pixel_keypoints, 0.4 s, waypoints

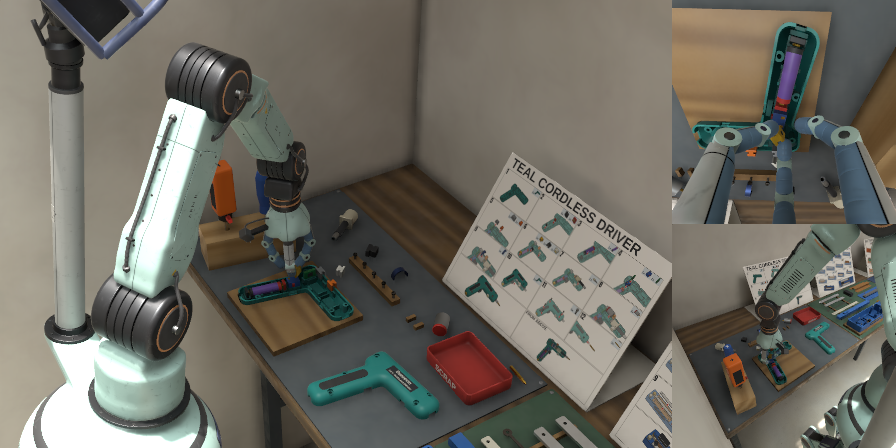R -89 81 1907, 4 80 60, -4 -60 80, 20, tips 0 -16 147, 20 11 147, -13 8 147. Base. Camera 1263, 0 -80 -59

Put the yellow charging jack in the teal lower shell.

R403507483415583489408574481t500506498i500500500m505492496 B500500500
